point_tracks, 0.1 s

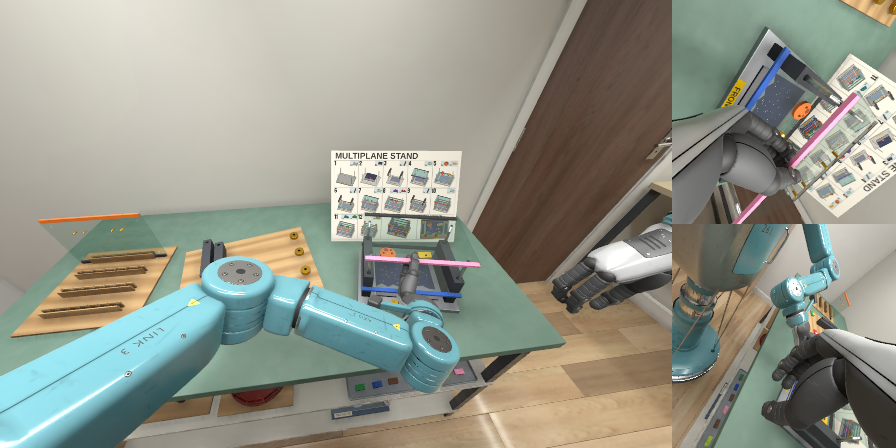R 390 122 364, 0 77 63, -100 -3 3, 26, tips 16 26 125, 24 67 126, 6 68 126. L 172 80 516, 28 -82 51, -5 -54 -84, 1, tips 15 -38 124, 23 -53 125, 6 -53 126. Base. Head 4 39. Camera 557, 0 -77 -63
0: (649.4, 246.7, 0.288)
1: (599.0, 301.4, 0.363)
2: (568.5, 300.4, 0.365)
3: (0.016, 0.026, 0.125)
4: (0.024, 0.067, 0.126)
5: (0.006, 0.068, 0.126)
10: (405.7, 313.5, 0.454)
11: (413.2, 256.8, 0.507)
12: (411.1, 260.7, 0.524)
13: (0.015, -0.038, 0.124)
14: (0.023, -0.053, 0.125)
15: (0.006, -0.053, 0.126)
base: (0.000, 0.000, 0.000)
head: (0.072, 0.688)

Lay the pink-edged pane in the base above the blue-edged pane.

0: (648.9, 246.7, 0.288)
1: (598.7, 301.4, 0.363)
2: (568.2, 300.4, 0.365)
10: (405.4, 314.4, 0.457)
11: (412.9, 257.8, 0.509)
12: (410.9, 261.5, 0.526)
13: (0.015, -0.058, 0.116)
14: (0.022, -0.047, 0.123)
15: (0.005, -0.042, 0.121)
head: (0.073, 0.688)
